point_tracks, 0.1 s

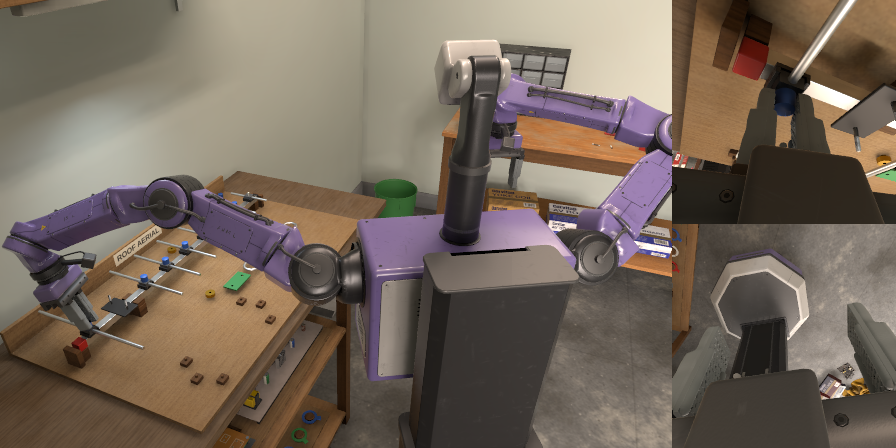R 363 -98 1230, 1 85 52, 99 -6 9, 94. L -539 209 1136, 33 83 45, 15 -51 84, 16. Base. Camera 859, -1 -85 -52
0: (497.8, 133.0, 1.168)
1: (466.2, 182.7, 1.225)
2: (513.3, 179.9, 1.235)
10: (54.0, 276.2, 1.083)
11: (90.3, 314.2, 1.151)
12: (81.2, 325.3, 1.121)
base: (0.000, 0.000, 0.000)

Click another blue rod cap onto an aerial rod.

0: (497.5, 133.0, 1.168)
1: (466.0, 182.6, 1.225)
2: (513.1, 179.9, 1.236)
10: (56.8, 282.0, 1.090)
11: (91.0, 321.8, 1.152)
12: (86.0, 328.0, 1.135)
